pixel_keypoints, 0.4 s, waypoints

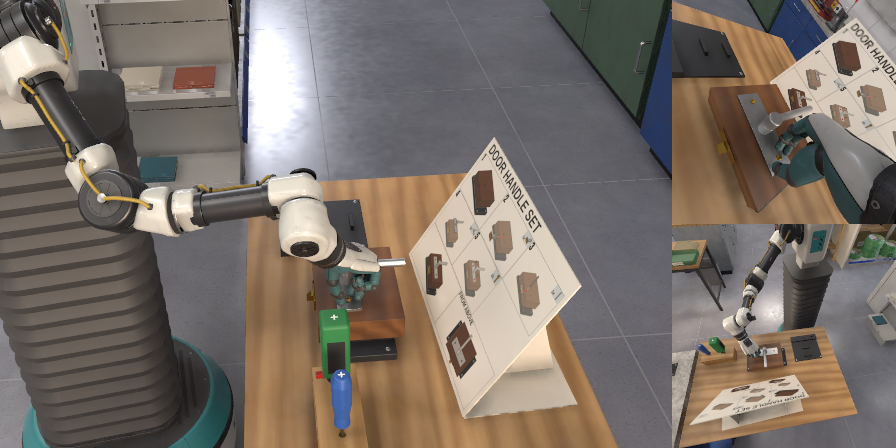R 21 122 1361, -1 82 58, 77 -36 52, 16, tips 15 31 125, 24 62 125, 7 62 126, -10 40 65, -21 39 59. Base. Camera 1010, -1 -80 -60

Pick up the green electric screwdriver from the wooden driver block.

R512496484504587485518575483t500500500i500500500m500500500r500500500l500500500 B500500500
